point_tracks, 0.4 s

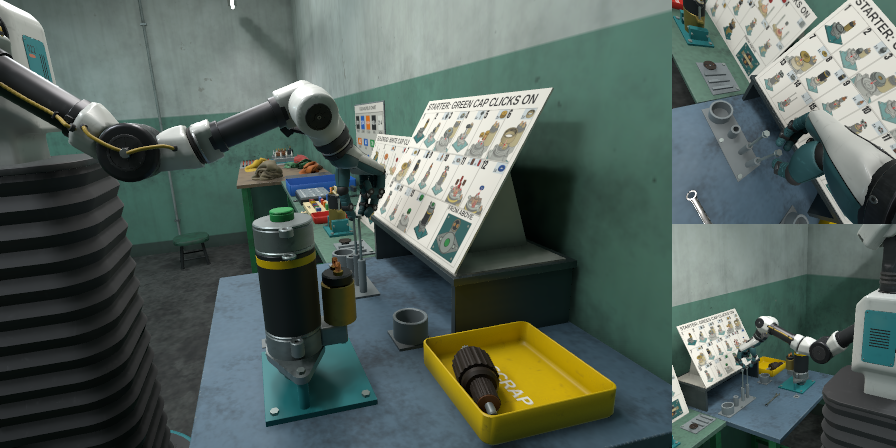R 44 -24 811, 7 96 25, 74 -22 63, 19, tips 15 30 124, 23 63 125, 6 64 125, -10 41 66, -21 39 59. Base. Camera 361, -7 -96 -25
0: (354.0, 148.7, 0.780)
1: (350.3, 212.6, 0.799)
2: (364.3, 208.7, 0.823)
3: (0.015, 0.030, 0.124)
4: (0.023, 0.063, 0.125)
5: (0.006, 0.064, 0.125)
6: (-0.010, 0.041, 0.066)
7: (-0.021, 0.039, 0.059)
base: (0.000, 0.000, 0.000)

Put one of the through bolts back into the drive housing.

0: (353.8, 151.9, 0.782)
1: (350.6, 215.7, 0.800)
2: (364.9, 211.5, 0.825)
4: (0.024, 0.065, 0.125)
5: (0.007, 0.064, 0.125)
7: (-0.022, 0.039, 0.060)
